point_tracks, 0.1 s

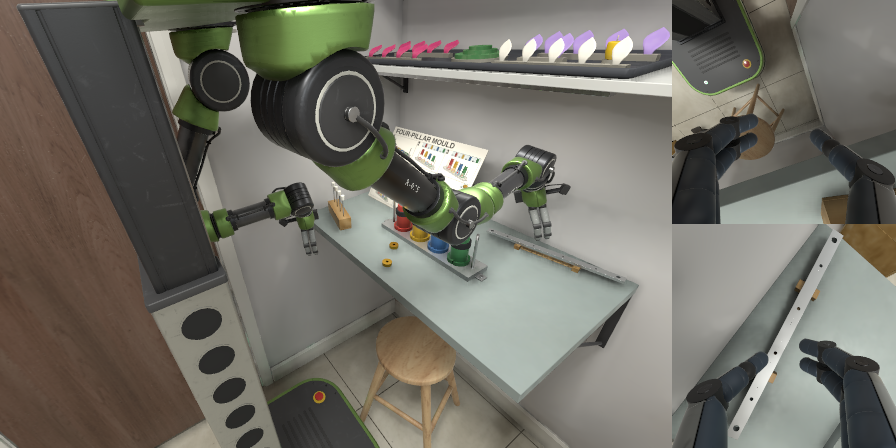R 587 20 932, 34 89 30, -28 40 -87, 33, tips 0 -26 146, 12 25 147, -12 24 147. L -82 69 1105, 14 80 58, -9 -57 82, 56, tips 0 37 145, 12 -36 147, -12 -37 147. Base. Camera 1484, -8 -85 -52
0: (531.9, 191.5, 0.897)
1: (536.0, 226.2, 0.955)
2: (540.9, 233.9, 0.909)
3: (0.000, -0.026, 0.146)
4: (0.012, 0.025, 0.147)
5: (-0.012, 0.024, 0.147)
10: (304.0, 214.5, 1.035)
11: (310.6, 236.5, 1.136)
12: (311.3, 250.4, 1.073)
13: (0.000, 0.037, 0.145)
14: (0.012, -0.036, 0.147)
15: (-0.012, -0.037, 0.147)
base: (0.000, 0.000, 0.000)

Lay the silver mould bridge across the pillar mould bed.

0: (552.3, 193.6, 0.871)
1: (547.9, 228.4, 0.941)
2: (544.1, 236.8, 0.906)
3: (0.000, -0.026, 0.145)
4: (0.012, 0.025, 0.146)
5: (-0.012, 0.025, 0.147)
15: (-0.012, -0.036, 0.147)
